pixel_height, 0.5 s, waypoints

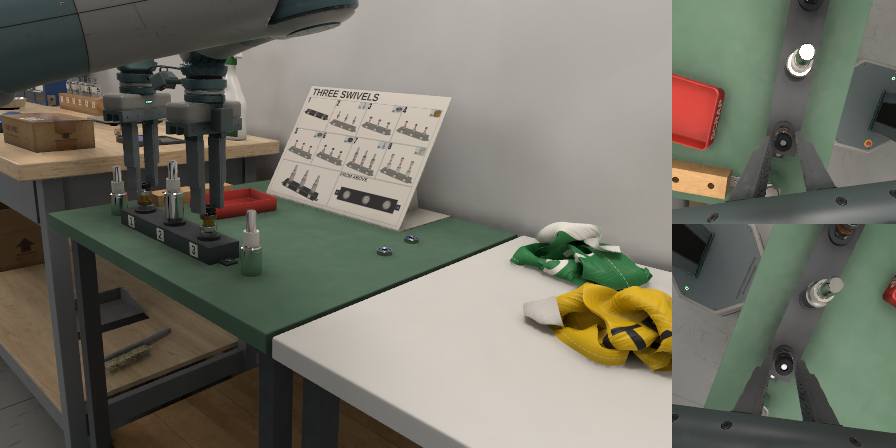R -205 232 901, 0 100 0, 48 0 88, 35. L -363 233 1053, 0 100 0, -42 0 -91, 34. Base. Camera 323, 1 28 96, 100 -4 0

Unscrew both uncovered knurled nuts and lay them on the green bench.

R207202091500501500470 L143180091500501500469 B500500500
